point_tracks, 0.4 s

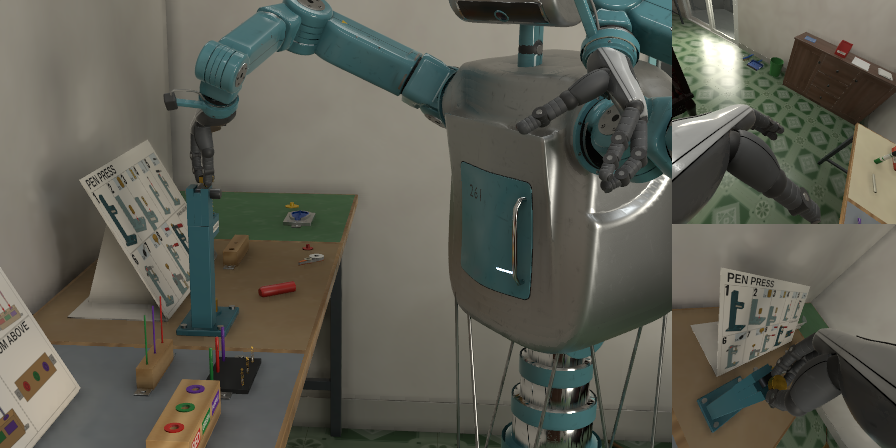R -224 -83 1664, 0 97 25, -29 -24 93, 16, tips 16 30 124, 25 61 125, 5 61 125. L 250 -81 1045, -72 68 -15, -61 -50 61, 96, tips 15 12 123, 21 -106 124, 4 -106 125. Base. Camera 628, 0 -97 -25
0: (202.4, 105.2, 1.634)
1: (206.9, 176.9, 1.647)
2: (203.3, 172.9, 1.681)
3: (0.016, 0.030, 0.124)
4: (0.025, 0.061, 0.125)
5: (0.005, 0.061, 0.125)
10: (640.2, 75.0, 1.063)
11: (526.9, 124.5, 1.080)
12: (608.3, 173.4, 1.009)
13: (0.015, 0.012, 0.123)
14: (0.021, -0.106, 0.124)
15: (0.004, -0.106, 0.125)
base: (0.000, 0.000, 0.000)

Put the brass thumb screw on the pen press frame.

0: (202.4, 105.3, 1.634)
1: (208.3, 177.0, 1.647)
2: (201.9, 172.8, 1.681)
3: (0.015, 0.028, 0.124)
4: (0.025, 0.062, 0.126)
5: (0.005, 0.063, 0.125)
10: (640.1, 75.0, 1.063)
11: (526.7, 124.4, 1.080)
12: (608.1, 173.4, 1.009)
